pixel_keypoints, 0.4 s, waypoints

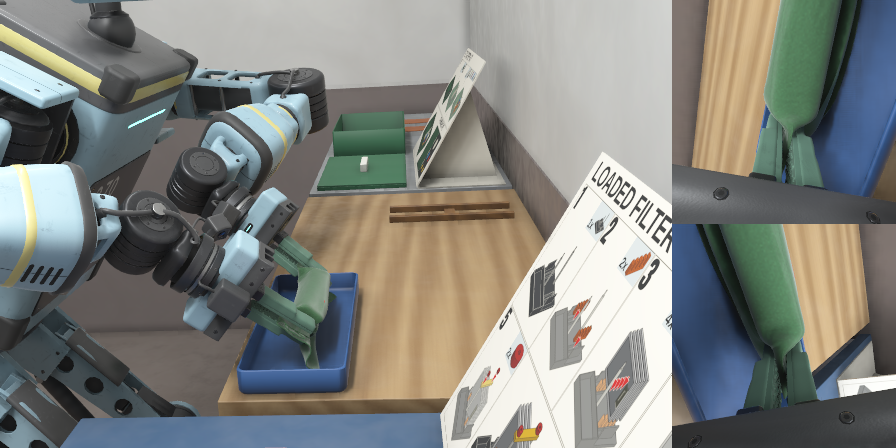R -41 119 913, 81 52 28, 59 -76 -27, 7. L -30 69 1091, 78 62 -7, -58 77 27, 5. Base. Camera 413, -6 -96 -27

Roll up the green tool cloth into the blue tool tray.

R373583503443688508456670510 L408500503460604507471589508 B500500500
